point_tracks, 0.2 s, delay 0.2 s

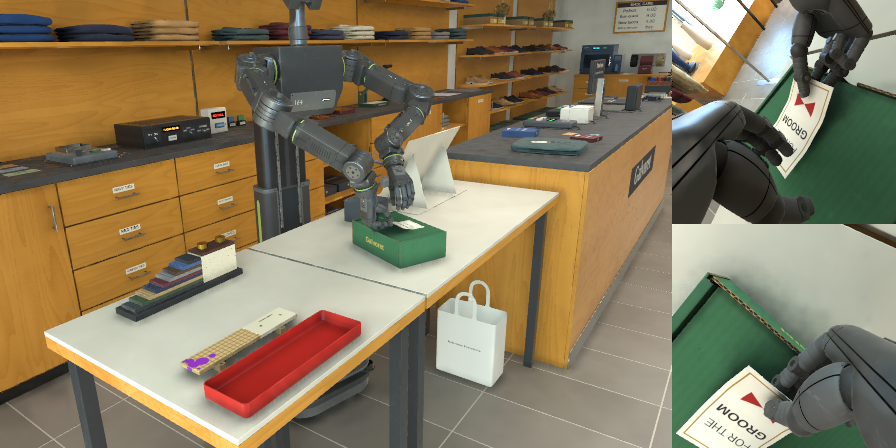R 152 -4 1544, 74 36 57, -47 88 5, 0, tips 13 32 104, 19 40 105, 5 41 103, -9 36 47, -18 35 43. L 184 -59 1633, 4 95 30, -26 -28 92, 38, tips 13 -14 104, 18 -64 105, 3 -65 105, -11 -65 102, -23 -67 91. Base. Camera 1372, -3 -95 -31
0: (358.0, 205.9, 1.476)
1: (389.5, 218.6, 1.543)
2: (386.3, 224.7, 1.544)
3: (0.013, 0.032, 0.104)
4: (0.019, 0.040, 0.105)
5: (0.005, 0.041, 0.103)
6: (-0.009, 0.036, 0.047)
7: (-0.018, 0.035, 0.043)
10: (395.3, 164.6, 1.597)
11: (392.2, 201.3, 1.660)
12: (399.1, 206.0, 1.606)
13: (0.013, -0.014, 0.104)
14: (0.018, -0.064, 0.105)
15: (0.003, -0.065, 0.105)
16: (-0.011, -0.065, 0.102)
17: (-0.023, -0.067, 0.091)
base: (0.000, 0.000, 0.000)

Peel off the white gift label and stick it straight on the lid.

0: (358.5, 206.1, 1.475)
1: (389.8, 218.6, 1.543)
2: (386.6, 224.8, 1.544)
3: (0.016, 0.043, 0.100)
4: (0.018, 0.034, 0.103)
5: (0.005, 0.035, 0.101)
6: (-0.009, 0.035, 0.047)
10: (406.4, 172.3, 1.555)
11: (402.8, 209.7, 1.618)
12: (410.3, 214.7, 1.564)
